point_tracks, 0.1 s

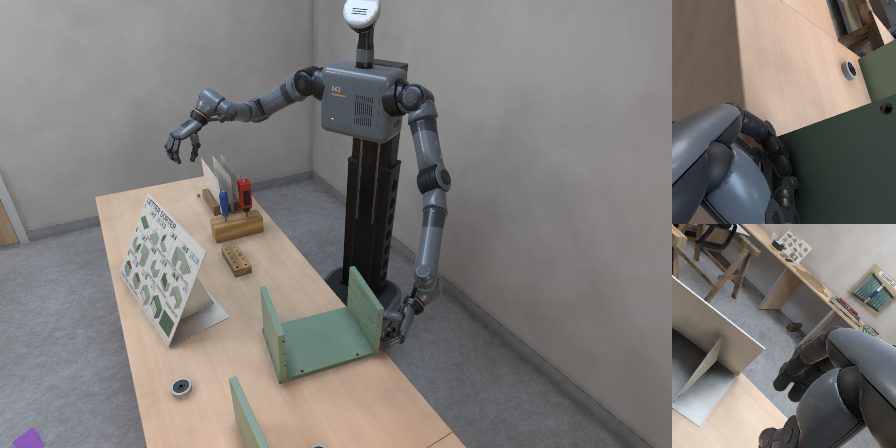R -526 -228 1455, -14 90 41, -71 20 -68, 36, tips 17 20 124, 26 73 125, 6 73 124, -15 73 121. L 106 314 1199, -98 20 2, -18 -89 42, 2, tips 17 -32 108, 25 -56 109, 6 -45 63, -14 -43 56. Base. Camera 933, 3 -85 -53
0: (183.8, 123.2, 1.407)
1: (191.6, 156.9, 1.475)
2: (176.2, 158.3, 1.436)
3: (0.017, 0.020, 0.124)
4: (0.026, 0.073, 0.125)
5: (0.006, 0.073, 0.124)
6: (-0.015, 0.073, 0.121)
10: (412.9, 324.3, 1.197)
11: (371.0, 328.7, 1.204)
12: (372.6, 336.3, 1.195)
13: (0.017, -0.032, 0.108)
14: (0.025, -0.056, 0.109)
15: (0.006, -0.045, 0.063)
16: (-0.014, -0.043, 0.056)
base: (0.000, 0.000, 0.000)

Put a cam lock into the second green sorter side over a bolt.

0: (183.8, 123.1, 1.407)
1: (191.6, 156.9, 1.475)
2: (176.2, 158.3, 1.436)
3: (0.017, 0.021, 0.124)
5: (0.006, 0.074, 0.124)
6: (-0.015, 0.073, 0.120)
10: (415.5, 325.7, 1.183)
11: (373.1, 329.8, 1.194)
12: (374.4, 336.8, 1.185)
13: (0.019, -0.041, 0.104)
14: (0.024, -0.047, 0.104)
